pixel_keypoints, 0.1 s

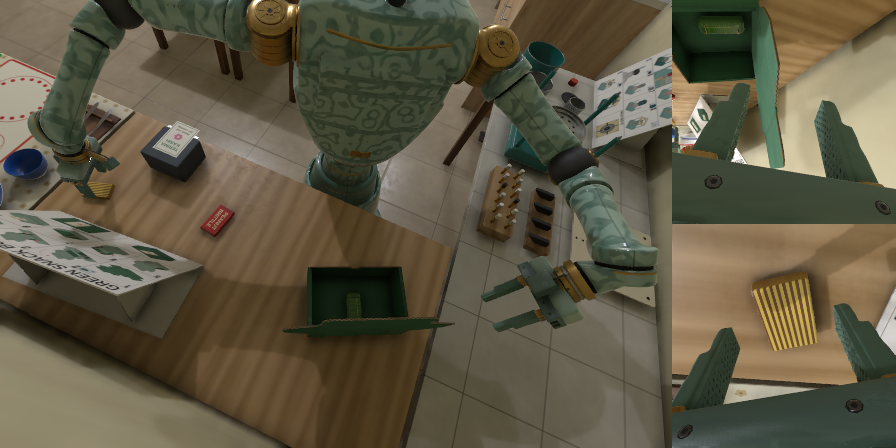R -641 -114 841, -28 42 86, -2 89 -45, 72. L 300 164 597, -74 49 46, 6 73 -68, 50. Base. Camera 1587, 12 -44 -89

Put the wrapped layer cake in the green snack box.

R243404533266425526256464531 L724590500 B500500500
